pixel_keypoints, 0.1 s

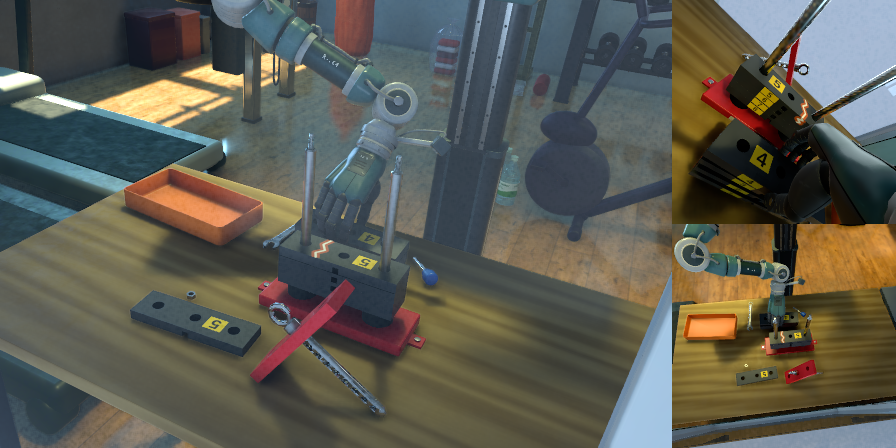R 24 14 1026, -17 84 52, -50 38 -78, 49, tips 17 14 124, 21 78 126, 4 79 126, -13 77 120, -28 74 109. Base. Camera 1395, 7 -87 -49

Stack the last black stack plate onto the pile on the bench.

R525421502519504497505523509t501532492i499481496m500488497r501500501l500500500 B500500500
